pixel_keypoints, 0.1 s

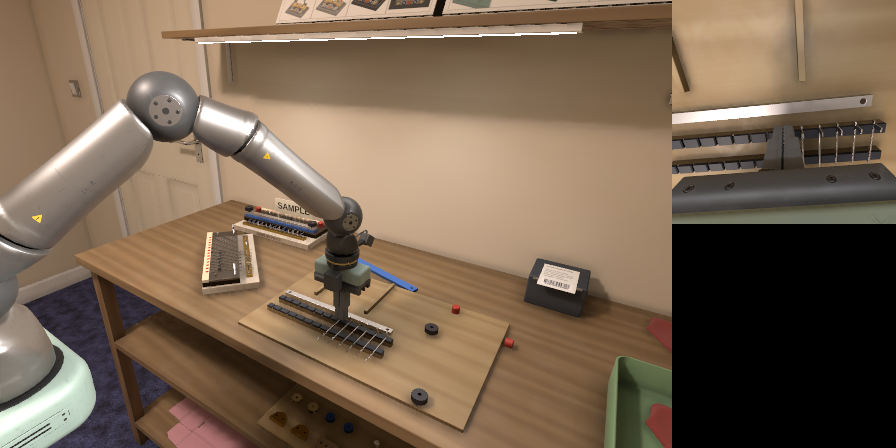R 12 191 864, -1 92 38, 83 22 -51, 1. Base. Camera 1343, 0 -92 -38

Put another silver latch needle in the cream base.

R505552497502625495507628499 B500500500
